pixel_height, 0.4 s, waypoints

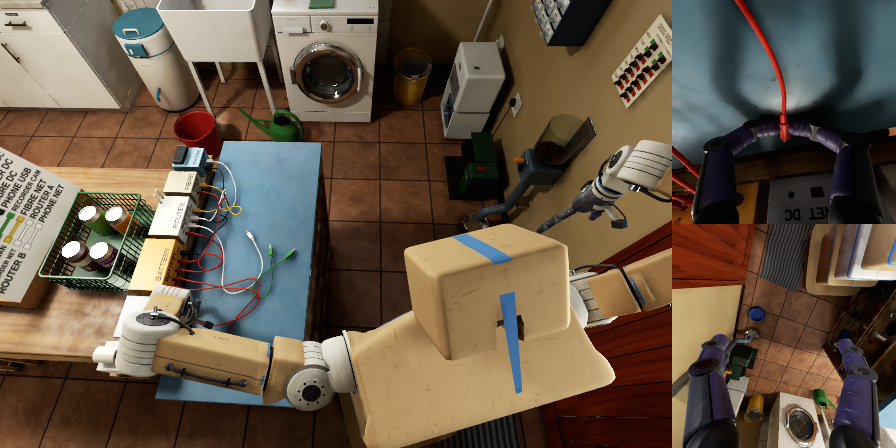R 577 811 435, 0 100 0, -97 0 -24, 126, tips 0 -74 146, 0 74 147. L -483 1079 254, -23 97 8, -33 0 -95, 6, tips 0 12 128, 0 -11 129. Base. Camera 1077, -3 88 48, 100 3 0

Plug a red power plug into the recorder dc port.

R567222266500500500500 L190319004500498500494t500490494i500516491 B501500500
